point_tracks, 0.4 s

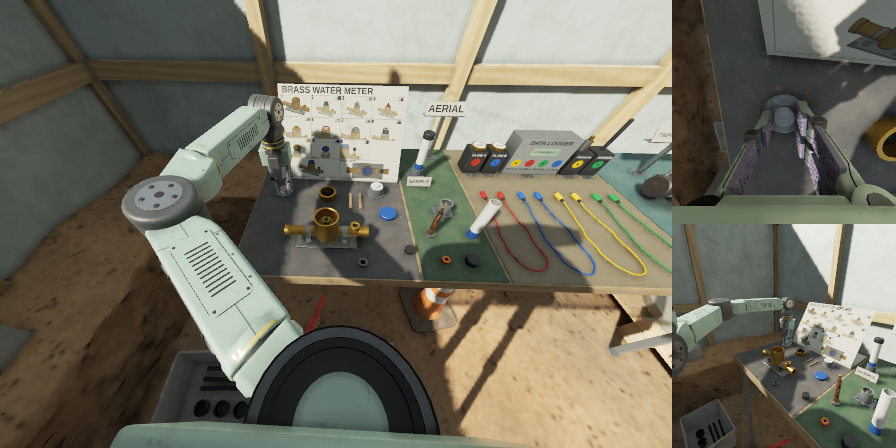R -179 -131 760, 0 65 76, 100 -1 1, 28. Camera 521, 0 -65 -76
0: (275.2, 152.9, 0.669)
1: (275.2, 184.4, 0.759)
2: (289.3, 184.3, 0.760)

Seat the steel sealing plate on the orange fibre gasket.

0: (275.9, 146.6, 0.639)
1: (276.4, 180.1, 0.730)
2: (290.0, 180.0, 0.731)
